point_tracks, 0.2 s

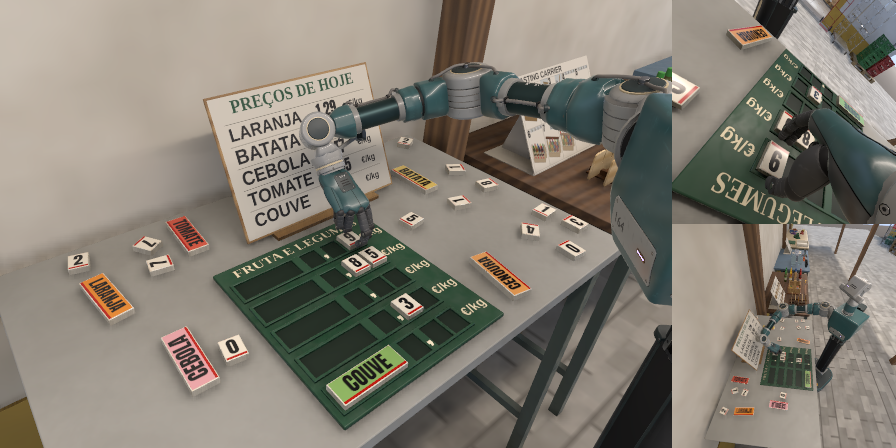R 32 16 1042, -3 81 58, 63 47 -62, 53, tips 15 12 124, 24 81 125, 6 81 125, -10 41 62, -21 39 57. Base. Camera 1536, 3 -82 -58
0: (353.0, 181.9, 0.972)
1: (339.0, 222.7, 1.065)
2: (361.3, 239.3, 1.019)
3: (0.015, 0.012, 0.124)
4: (0.024, 0.081, 0.125)
5: (0.006, 0.081, 0.125)
6: (-0.010, 0.041, 0.062)
7: (-0.021, 0.039, 0.057)
base: (0.000, 0.000, 0.000)

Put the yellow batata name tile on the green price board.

0: (359.4, 174.8, 0.972)
1: (345.6, 215.8, 1.065)
2: (366.7, 232.9, 1.017)
4: (0.023, 0.080, 0.125)
6: (-0.010, 0.040, 0.065)
7: (-0.021, 0.039, 0.059)
